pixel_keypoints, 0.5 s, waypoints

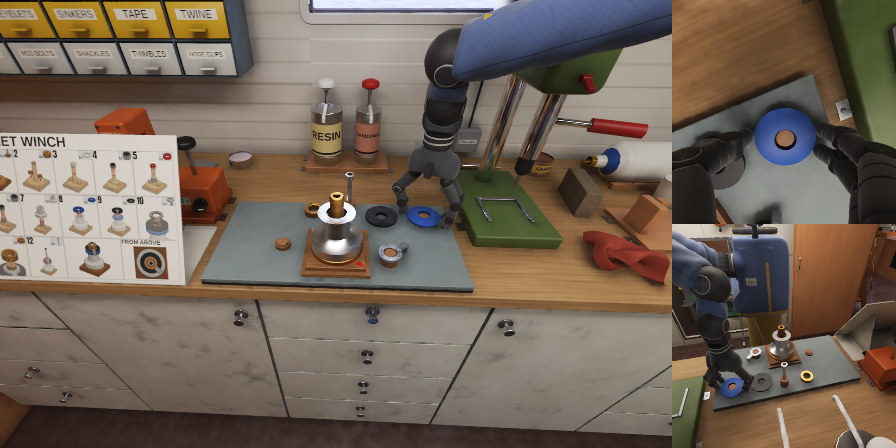R 221 -30 757, 2 78 63, 88 28 -38, 80, tips 0 -52 176, 15 51 178, -15 51 178. Camera 499, 0 -77 -63

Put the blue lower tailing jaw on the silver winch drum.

R594418501571475496601488507t500519498i500485499m500485499
